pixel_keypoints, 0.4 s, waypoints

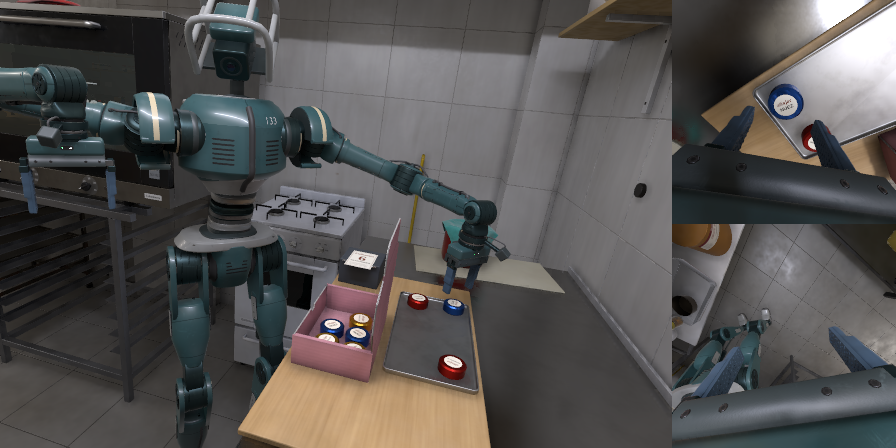R -486 -37 721, -10 95 31, -85 8 -52, 110. L 324 164 1029, -14 92 36, -86 7 -51, 74. Base. Camera 529, 10 -95 -31

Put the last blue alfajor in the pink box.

R232371500 L630541506608605507630598503 B500500500
